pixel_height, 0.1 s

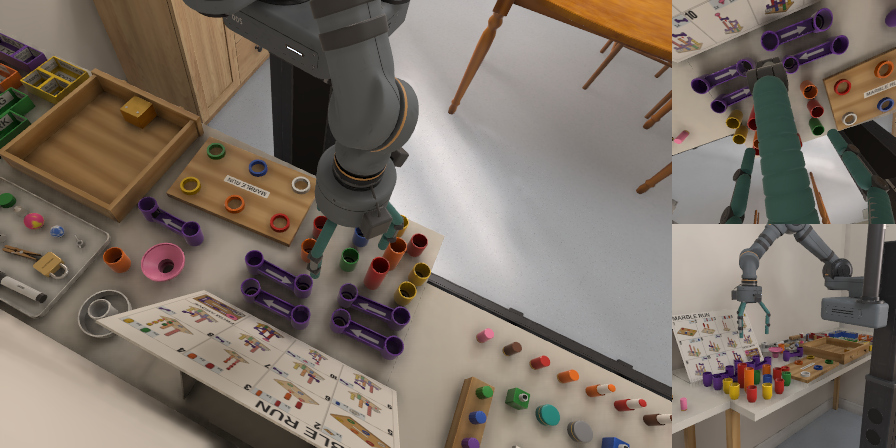R 69 593 298, 0 100 -1, -100 0 6, 128. Base. Camera 791, 9 87 49, 99 -11 0

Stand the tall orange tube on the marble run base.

R339241198500500500500 B505468546
